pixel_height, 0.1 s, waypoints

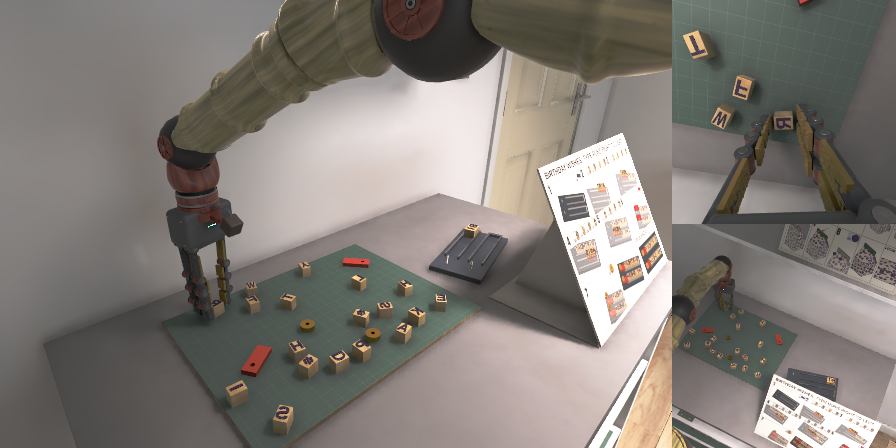R -218 406 595, 0 100 1, -58 1 -81, 34. Base. Camera 445, 0 40 91, 100 1 0

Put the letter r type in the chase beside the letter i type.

R213298039500500500487 B501500500
